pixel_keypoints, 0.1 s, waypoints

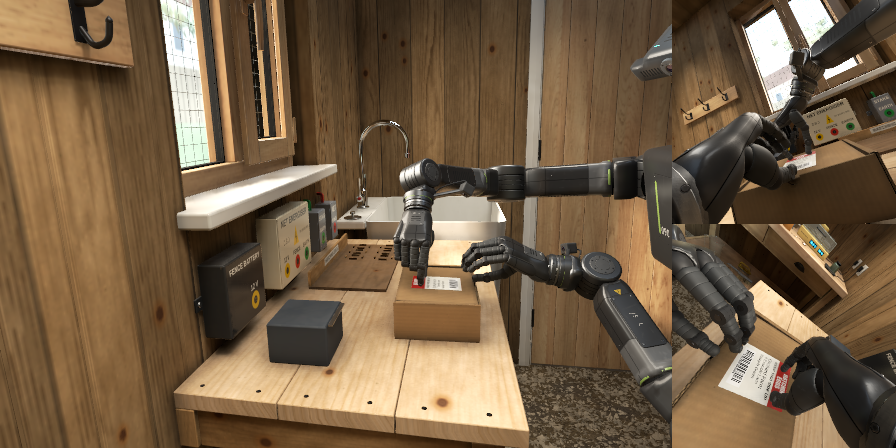R 181 108 965, 5 98 21, -29 21 -93, 20, tips 15 22 125, 15 70 126, 7 44 74, -10 40 66, -21 39 59. L 281 92 941, -77 43 46, 57 79 22, 26, tips 15 -26 124, 21 -67 126, 4 -67 126, -13 -67 122, -28 -69 110. Base. Camera 1209, -5 -98 -21

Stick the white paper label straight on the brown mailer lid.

R583493502586571505583582499t500497500i500503500m500499499r500500500l500500499 L691525487641575488627545487t500501500i500500500m500501500r500500500l500500500 B500499500
